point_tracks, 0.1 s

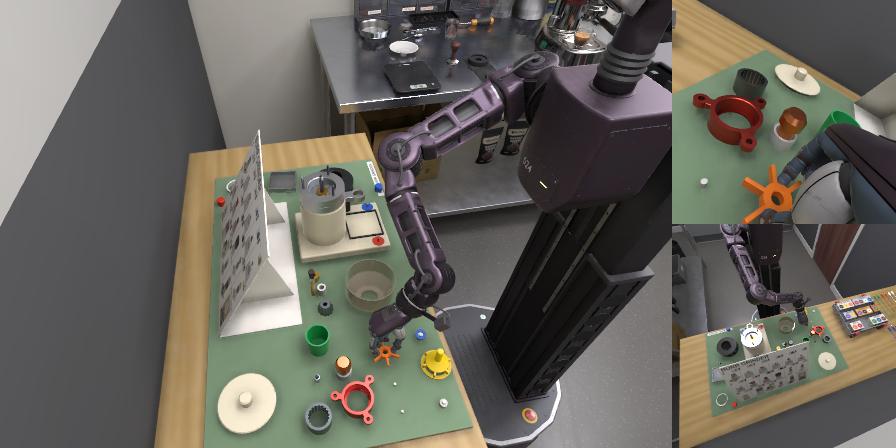R 105 269 868, 5 84 54, -99 11 -8, 11, tips 12 23 104, 13 56 105, 5 36 54, -8 33 49, -18 34 44. Base. Camera 1665, -2 -69 -73
0: (385.5, 308.8, 0.803)
1: (391.5, 349.0, 0.869)
2: (377.2, 350.9, 0.866)
3: (0.012, 0.023, 0.104)
4: (0.013, 0.056, 0.105)
5: (0.005, 0.036, 0.054)
6: (-0.008, 0.033, 0.049)
7: (-0.018, 0.034, 0.044)
base: (0.000, 0.000, 0.000)

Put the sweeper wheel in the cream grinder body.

0: (386.2, 303.6, 0.772)
1: (389.8, 345.9, 0.838)
2: (380.2, 347.3, 0.836)
3: (0.013, 0.033, 0.101)
4: (0.014, 0.045, 0.102)
5: (0.005, 0.037, 0.053)
6: (-0.008, 0.034, 0.047)
7: (-0.017, 0.034, 0.044)
